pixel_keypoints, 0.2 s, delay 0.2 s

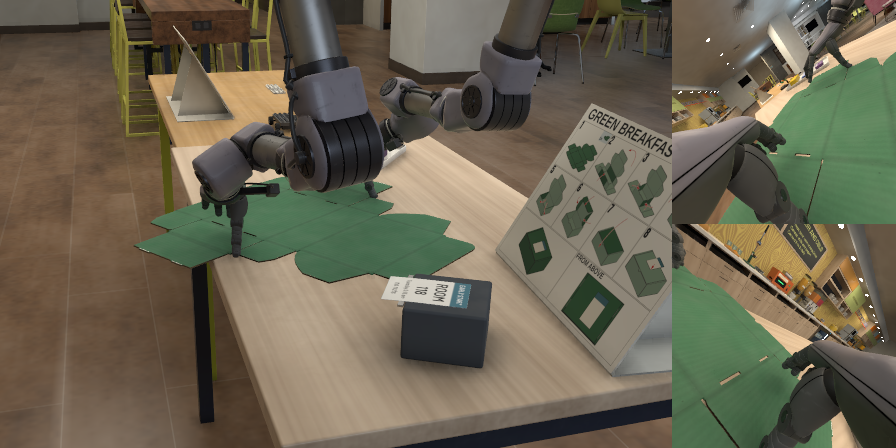R 19 -87 1708, -26 86 45, -88 -40 25, 96, tips 16 -22 118, 26 105 124, 5 106 125, -16 106 122, -40 102 103. L -181 11 1433, -4 81 59, 10 59 -80, 96, tips 17 13 123, 26 -105 124, 5 -106 125, -16 -106 122, -40 -102 103. Base. Camera 1345, 1 -94 -35

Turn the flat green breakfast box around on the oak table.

R524364499532456499484425499t504505503r500500500 L399429499401542500400484500t503498501 B503424626
